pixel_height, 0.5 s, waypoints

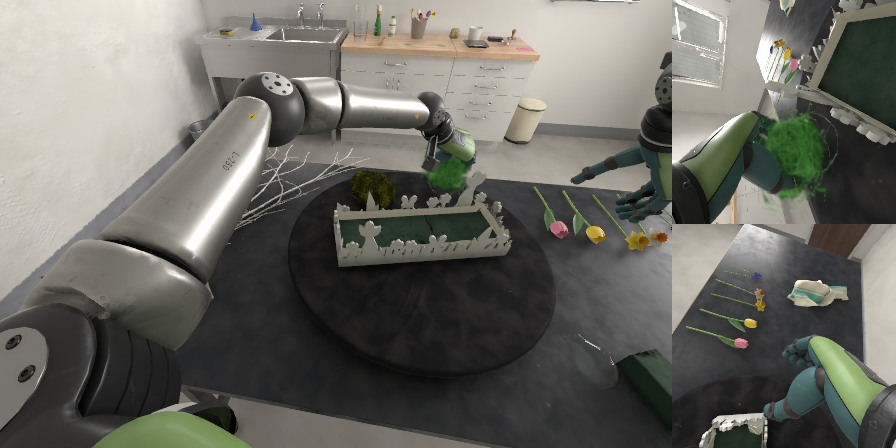R 481 321 422, -23 89 40, 88 36 -30, 78, tips 15 0 125, 21 93 126, 4 93 125, -13 94 122, -27 95 107. L 288 416 646, 4 86 51, -99 -2 12, 47, tips 16 -10 125, 21 -73 126, 4 -72 125, -13 -68 122, -28 -68 109. Camera 556, 0 69 72, 100 0 0

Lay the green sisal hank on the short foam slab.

R602190235500500501499t500500500i501499500m500499500r500500500l499500500 L454148202505544498484t499495500i500504499m500501500r500502499l500500500
